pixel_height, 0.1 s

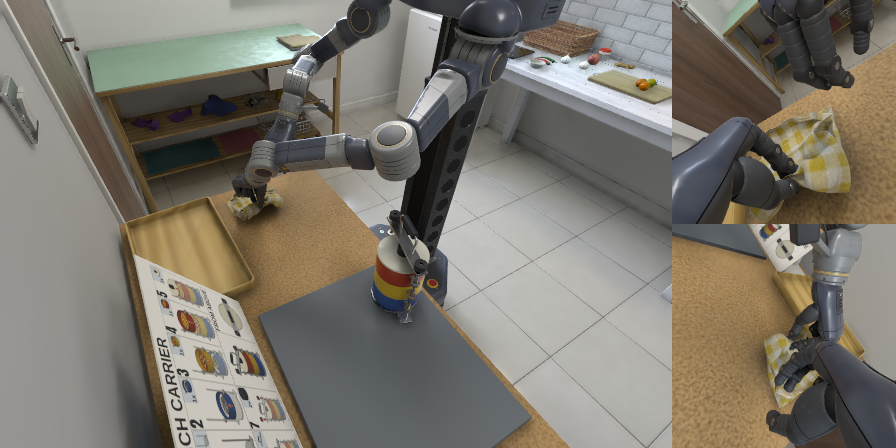R -141 616 906, 0 100 0, -42 0 -91, 29, tips 15 25 124, 23 69 125, 7 69 126, -10 41 66, -21 39 60. L -214 660 784, 0 100 0, 64 0 -76, 0, tips 14 -33 126, 24 -47 125, 8 -49 126, -10 -41 59, -21 -40 54. Base. Camera 707, 1 69 72, 100 -2 0

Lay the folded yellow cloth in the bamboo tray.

R285164091t500500500i500500500m500500500r500500500l499500499 L255197057500500500499t503471489i496510495m496512494r500499498l500500499
